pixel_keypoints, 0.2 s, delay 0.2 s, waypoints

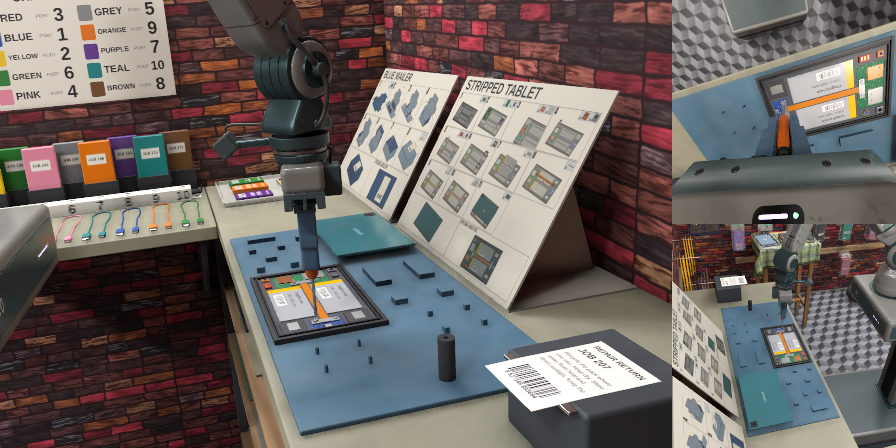R -31 40 812, 8 96 28, -5 -27 96, 15. Base. Camera 359, -8 -96 -28

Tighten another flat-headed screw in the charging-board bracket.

R464408501474555509471547491 B500500500
